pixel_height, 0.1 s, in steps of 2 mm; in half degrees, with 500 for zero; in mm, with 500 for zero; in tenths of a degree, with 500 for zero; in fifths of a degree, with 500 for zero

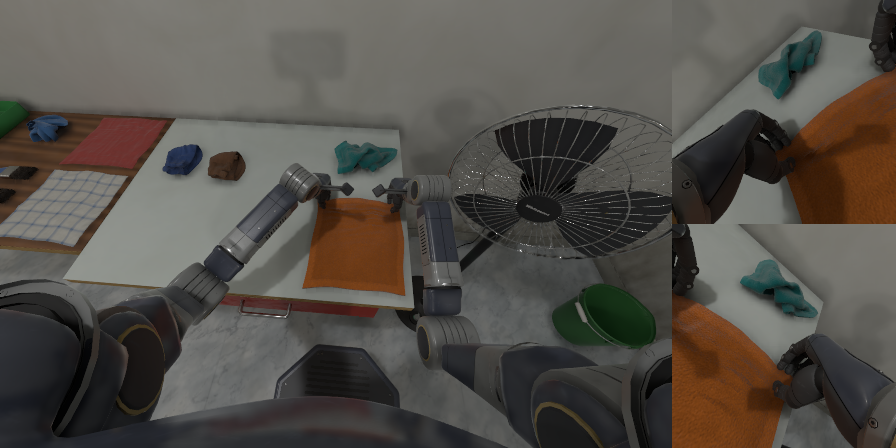R 175 615 468, -5 100 1, -1 -1 100, 18, tips 15 32 123, 21 64 125, 4 65 124, -13 63 122, -27 65 109. L -35 615 484, 5 100 0, -16 1 -99, 18, tips 15 -32 124, 21 -64 125, 4 -66 125, -13 -62 121, -28 -64 109. Base. Head 5 57. Camera 1432, 0 84 54, 100 0 0

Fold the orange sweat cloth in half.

R391206406499500500483t501513496i499494498m500498499r500499500l500499500 L324202406500500500482t501486496i499507498m500503499r500501500l500501500 B500500500
